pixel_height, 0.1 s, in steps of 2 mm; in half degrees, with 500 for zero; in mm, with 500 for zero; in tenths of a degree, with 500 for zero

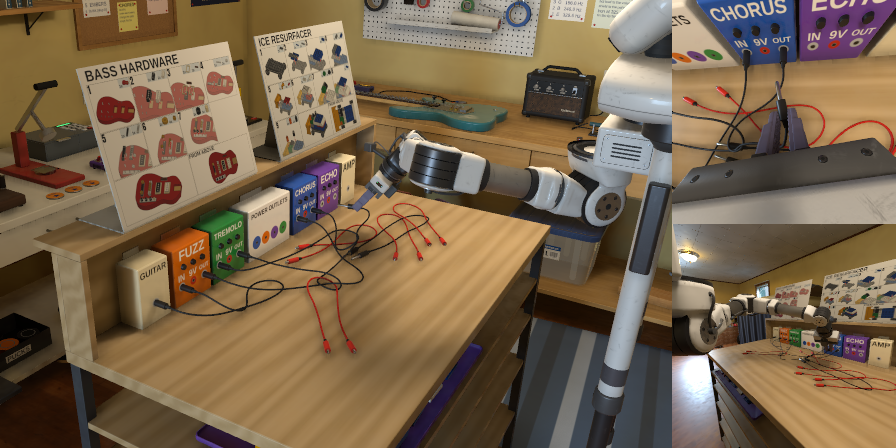R 82 663 1687, -58 79 19, 31 0 95, 12. Base. Camera 1600, 1 39 92, 100 -3 0

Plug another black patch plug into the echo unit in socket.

R353202462501520499488 B500500500
